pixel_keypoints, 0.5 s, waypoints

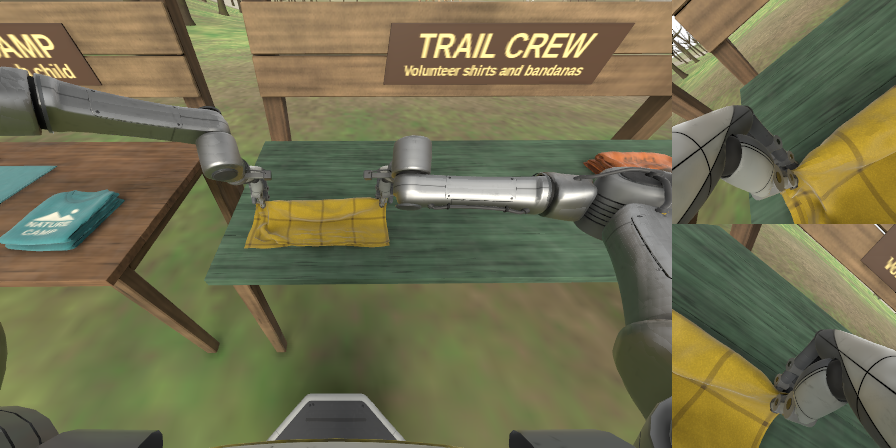R 139 -71 689, 0 69 72, -1 -72 69, 0, tips 17 40 135, 25 54 136, 9 56 136, -11 51 132. L -221 -69 686, 0 70 72, 1 72 -70, 0, tips 17 -40 135, 26 -54 136, 10 -56 136, -11 -51 132. Base. Head 0 46. Camera 1321, 0 -69 -72

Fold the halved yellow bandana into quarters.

R548415561543467554542460553t505540479i494477488m496487493r500500500 L421416561430468555431461553t506458478i492524488m496513493r500499500 B500500500
